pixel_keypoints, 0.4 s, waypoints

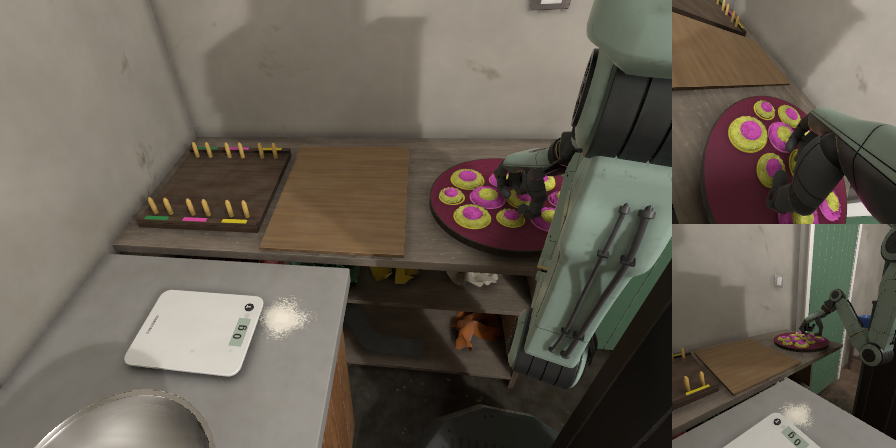R 381 -40 886, 8 75 66, -29 -61 73, 21, tips 23 28 128, 23 85 130, 8 52 89, -13 48 79. Base. Camera 642, -8 -75 -66

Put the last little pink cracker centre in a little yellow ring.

R690394494682473496672460491t500500500i500500500m500500501r500500500 B500500500
